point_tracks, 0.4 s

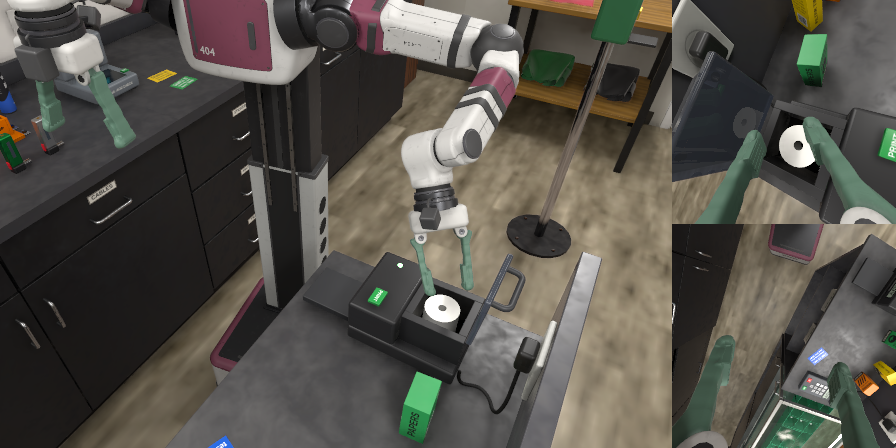R -325 -125 663, 0 75 66, 94 23 -26, 100. L 179 94 812, 17 98 7, -98 16 7, 43. Camera 770, 0 -75 -66
0: (53.5, 35.7, 0.584)
1: (50.4, 118.7, 0.679)
2: (124.7, 135.7, 0.647)
10: (435.3, 207.9, 0.804)
11: (427.2, 284.8, 0.814)
12: (466.5, 278.7, 0.810)

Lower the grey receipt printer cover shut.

0: (53.1, 35.6, 0.584)
1: (50.2, 118.7, 0.679)
2: (124.4, 135.7, 0.647)
10: (436.7, 199.2, 0.780)
11: (431.5, 276.4, 0.803)
12: (467.9, 272.7, 0.783)
